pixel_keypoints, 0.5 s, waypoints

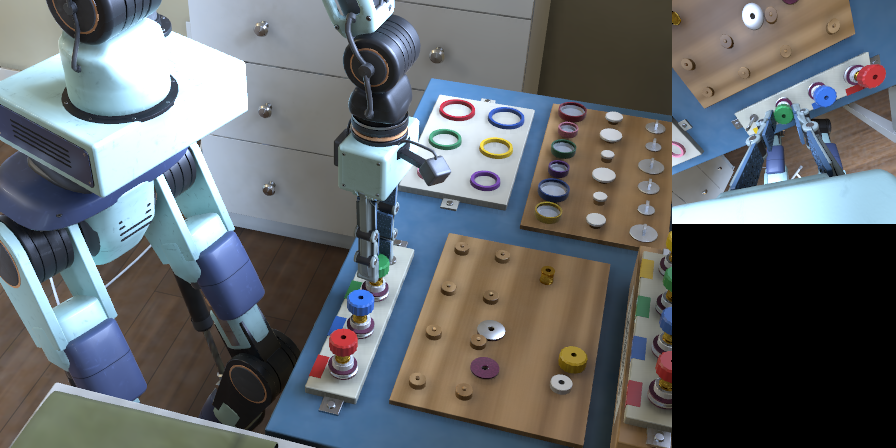R 49 39 1233, 0 79 62, -46 55 -70, 30. Base. Camera 873, 0 -78 -62

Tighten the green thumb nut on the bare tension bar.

R541430501555545488523547515 B500500500
